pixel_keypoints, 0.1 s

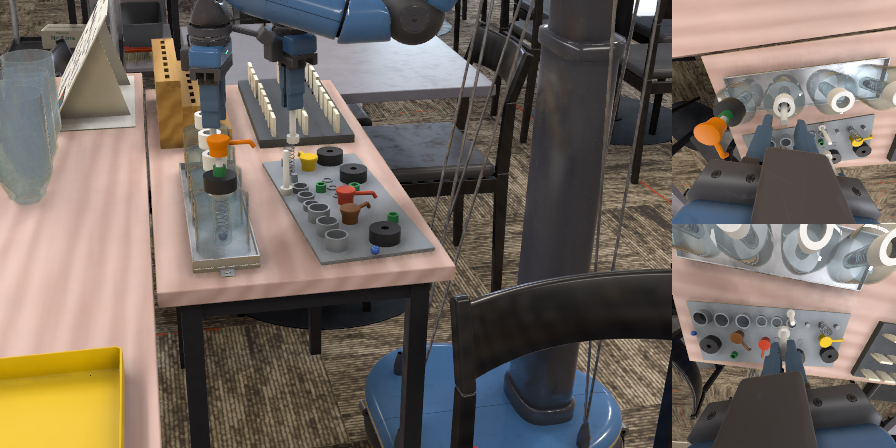R -76 -214 1629, -1 90 43, -52 -37 77, 10. L -198 -175 1519, -1 90 43, 10 -42 90, 33. Base. Camera 697, 1 -90 -43

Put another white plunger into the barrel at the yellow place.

R437194504441298506436294501 L384227497390329498385344497 B500500500
